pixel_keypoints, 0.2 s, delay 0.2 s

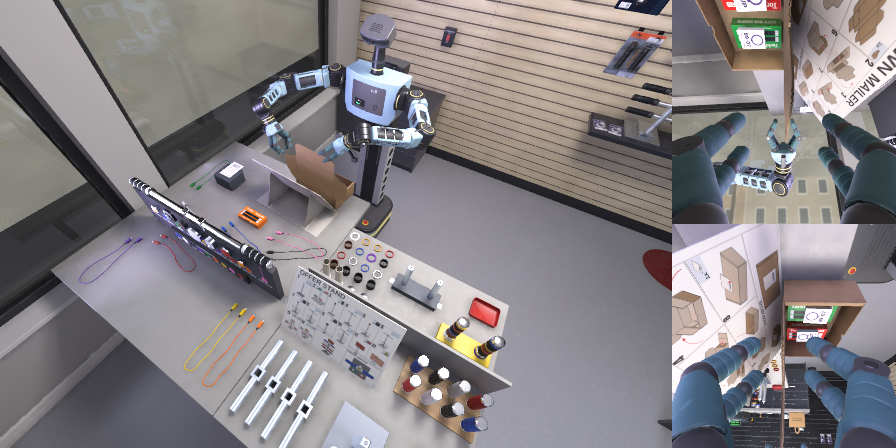R -265 -387 1432, 41 79 45, 59 -61 53, 41, tips 19 -29 131, 19 29 131, -19 29 131, -19 -29 131. L -31 -321 1250, -61 11 79, -59 61 -53, 70, tips 18 43 131, 19 -43 131, -19 -43 131, -19 43 131. Base. Camera 1930, 3 -62 -79

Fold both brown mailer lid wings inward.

R438361508446397512453390505t500510500i500492500m500492500r500510500 L506380509485400512495388505t500492500i500508500m500508500r500492500
